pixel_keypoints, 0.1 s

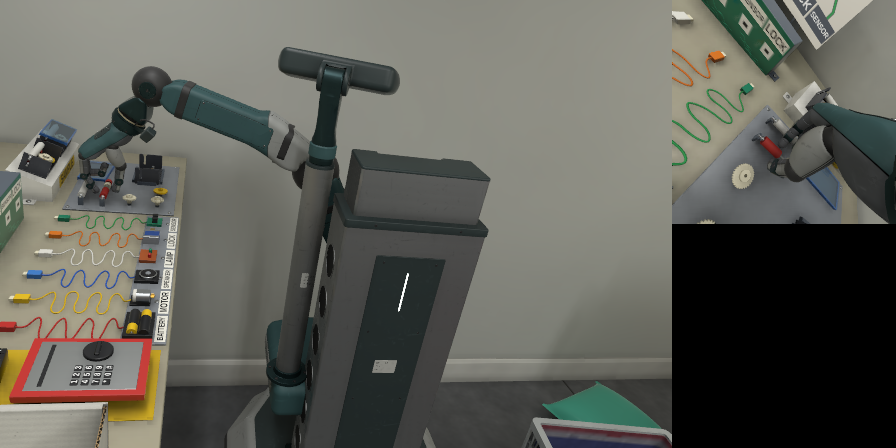R -475 -77 1139, -7 84 54, -98 5 -20, 12, tips 15 28 124, 15 66 125, 6 43 75. Base. Camera 1290, 16 -90 -41

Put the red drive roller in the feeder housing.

R261363500276443499264444501t500505500i500495500m500500500
